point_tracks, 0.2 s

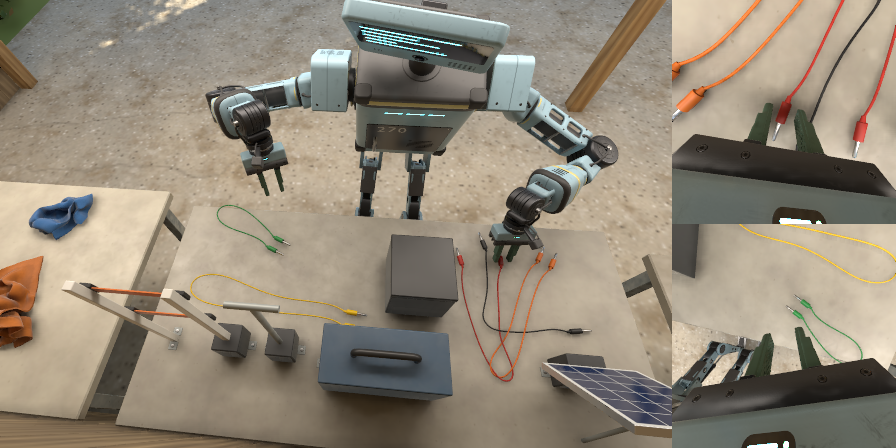R -174 -99 950, 14 75 64, -94 30 -15, 31. L 516 104 1049, 3 77 64, -100 2 1, 31. Base. Camera 997, -2 -50 -86
0: (260.9, 149.6, 0.873)
1: (281.7, 185.1, 0.954)
2: (264.0, 190.4, 0.946)
10: (513.8, 227.0, 0.972)
11: (493.4, 256.8, 1.049)
12: (510.2, 256.4, 1.049)
base: (0.000, 0.000, 0.000)

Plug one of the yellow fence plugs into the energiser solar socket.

0: (260.8, 149.4, 0.873)
1: (281.6, 185.0, 0.954)
2: (263.9, 190.3, 0.946)
10: (510.8, 215.2, 0.959)
11: (491.1, 246.5, 1.035)
12: (507.8, 245.5, 1.036)
